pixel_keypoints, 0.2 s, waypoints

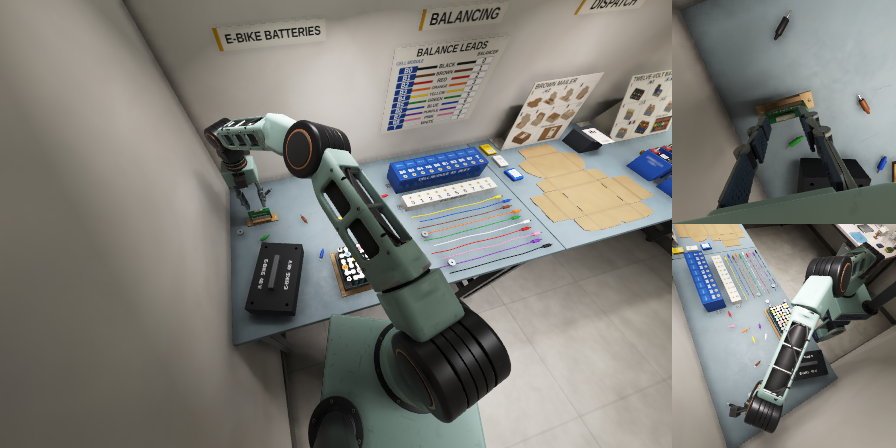R -298 -78 832, 0 56 83, 97 -21 14, 45. Base. Camera 752, 0 -56 -83

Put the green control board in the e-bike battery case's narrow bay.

R407432502409469501427464502
